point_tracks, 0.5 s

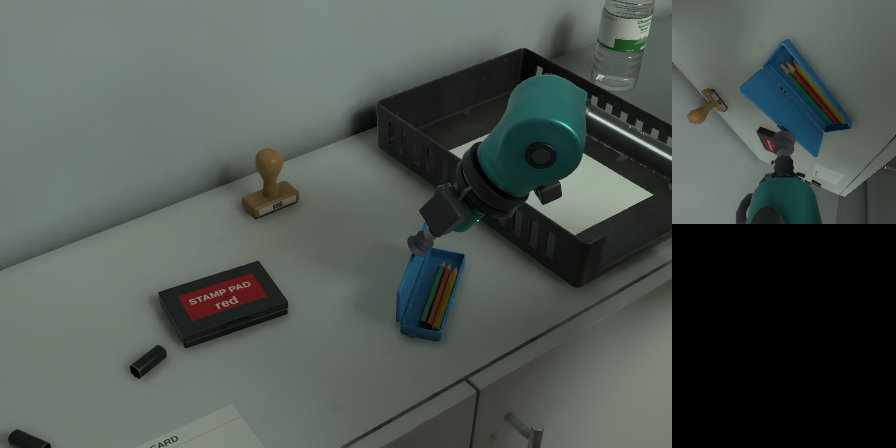R 80 22 968, -54 55 63, 53 81 -25, 40. Camera 667, 1 -80 -60
0: (495.3, 174.7, 0.892)
1: (399.7, 220.9, 0.975)
2: (433.3, 270.5, 0.960)

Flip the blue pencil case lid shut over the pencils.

0: (445.1, 149.4, 0.901)
1: (389.0, 226.0, 0.991)
2: (430.7, 262.6, 0.964)
